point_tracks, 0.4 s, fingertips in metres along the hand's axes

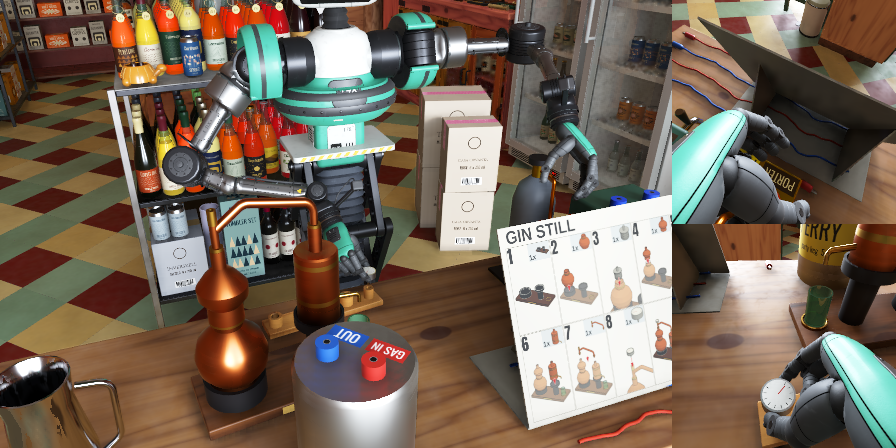R 73 115 1347, 59 74 33, -8 46 -88, 20, tips 15 22 124, 15 69 125, 6 45 63, -10 42 57, -22 41 51. L 476 -82 1198, -49 87 -4, -84 -46 30, 60, tips 15 -9 124, 21 -84 126, 4 -84 126, -12 -84 122, -28 -86 109. Base. Camera 811, -3 -89 -46
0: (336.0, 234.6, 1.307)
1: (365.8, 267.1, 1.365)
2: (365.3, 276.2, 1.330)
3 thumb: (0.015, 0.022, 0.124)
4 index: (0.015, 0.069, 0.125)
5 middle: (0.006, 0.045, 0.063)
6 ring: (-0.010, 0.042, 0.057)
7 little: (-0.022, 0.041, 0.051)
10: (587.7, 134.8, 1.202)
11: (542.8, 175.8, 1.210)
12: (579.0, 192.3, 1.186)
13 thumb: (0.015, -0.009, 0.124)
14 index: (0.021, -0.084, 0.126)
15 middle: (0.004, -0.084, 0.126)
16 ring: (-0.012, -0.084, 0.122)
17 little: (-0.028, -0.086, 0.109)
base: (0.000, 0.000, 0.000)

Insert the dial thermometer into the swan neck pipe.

0: (329.2, 225.3, 1.274)
1: (359.9, 260.7, 1.325)
2: (359.5, 266.4, 1.303)
3 thumb: (0.016, 0.036, 0.121)
4 index: (0.017, 0.055, 0.122)
6 ring: (-0.011, 0.041, 0.057)
7 little: (-0.021, 0.041, 0.051)
10: (587.7, 135.0, 1.202)
11: (542.8, 175.9, 1.210)
12: (579.1, 192.5, 1.186)
